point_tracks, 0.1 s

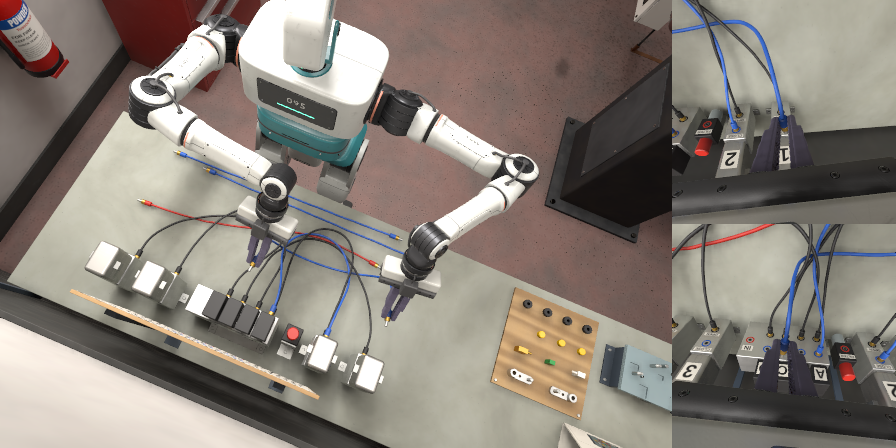R -198 86 1071, -31 67 67, 89 45 -3, 12. L 131 217 1062, -24 71 67, 95 30 2, 12. Base. Camera 1241, 12 -31 -94
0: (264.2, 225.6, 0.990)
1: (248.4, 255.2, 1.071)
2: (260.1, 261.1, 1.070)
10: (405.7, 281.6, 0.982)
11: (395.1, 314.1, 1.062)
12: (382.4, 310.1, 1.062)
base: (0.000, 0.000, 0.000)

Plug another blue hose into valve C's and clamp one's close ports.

0: (258.2, 240.8, 1.017)
1: (246.5, 270.8, 1.097)
2: (253.9, 274.0, 1.097)
10: (397.7, 297.4, 1.012)
11: (383.6, 326.8, 1.091)
12: (376.0, 323.8, 1.091)
